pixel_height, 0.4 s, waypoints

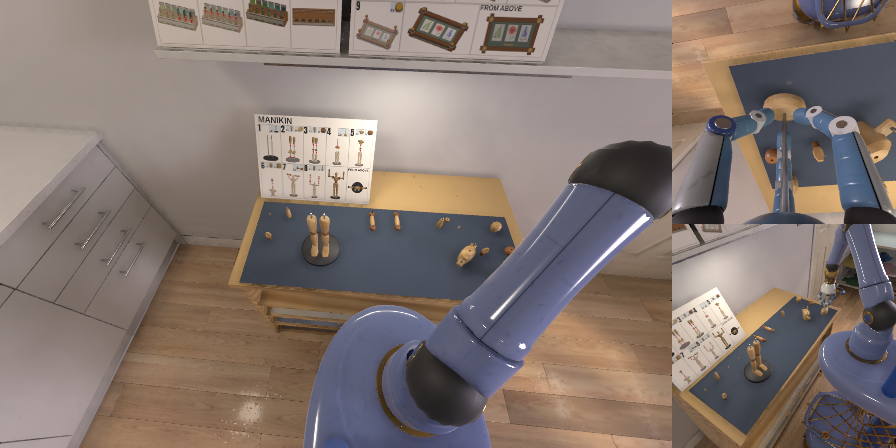R 530 717 316, 0 100 0, -74 0 68, 26, tips 0 -21 146, 18 10 146, -18 10 147. Base. Camera 790, 0 82 57, 100 0 0

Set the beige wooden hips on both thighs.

R516274073500500500489t500505500i496498500m505497500
